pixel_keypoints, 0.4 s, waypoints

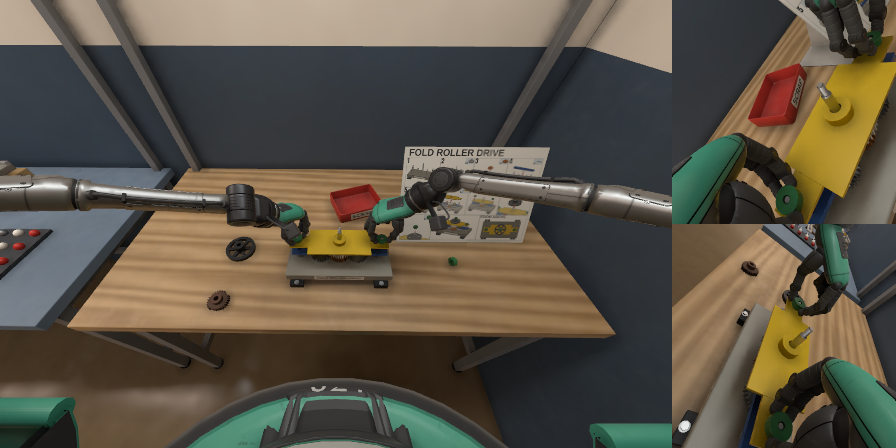R 124 38 605, 2 67 74, -98 -14 15, 19, tips 14 28 124, 25 62 125, 6 63 126, -10 41 57, -22 41 52. L -107 37 608, -1 66 75, -54 63 -57, 20, tips 16 -29 124, 24 -65 126, 6 -64 125, -10 -41 57, -22 -42 52. Base. Head 0 47. Camera 605, 0 -66 -75

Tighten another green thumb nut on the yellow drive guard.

R553472500549523497541517504t503518495i498491497m500492496r500501499l500501499 L454472501456522512464517490t500484495i499509498m500507498r500498499l500500500 B500500500 E500499
